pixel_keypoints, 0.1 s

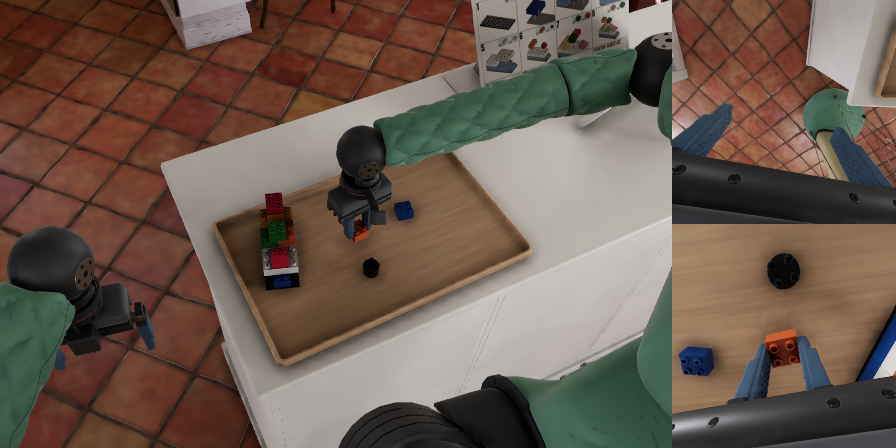R 41 7 1225, -1 60 80, -84 42 -34, 30. L -316 172 872, -1 60 80, 97 -20 16, 110. Base. Camera 1033, 1 -60 -80

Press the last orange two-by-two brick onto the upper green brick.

R517422470523480471506493474 L242620500317669499221702500 B500500500
